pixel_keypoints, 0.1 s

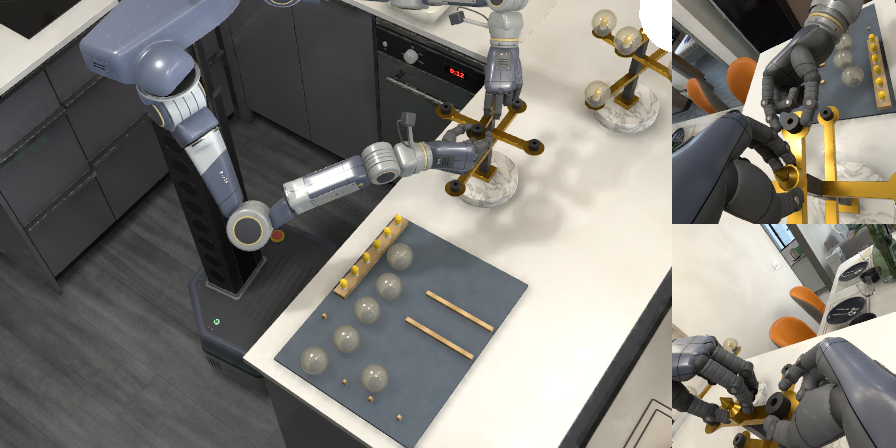R 301 -196 1811, 56 -52 64, 83 41 -38, 17, tips 15 24 124, 15 69 126, 6 43 74, -10 41 66, -22 40 59. L 337 -255 1842, 7 59 81, 11 -81 58, 23, tips 17 -28 124, 24 -66 125, 5 -66 125, -10 -40 61, -21 -40 55. Base. Camera 1614, -8 -59 -80

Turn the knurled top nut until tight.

R612400500633356499645364501i500500500m500500500r500500500l500500500 L657260501650313500657330502t500498499i500500500m500500499r500500500l500500500 B500500500
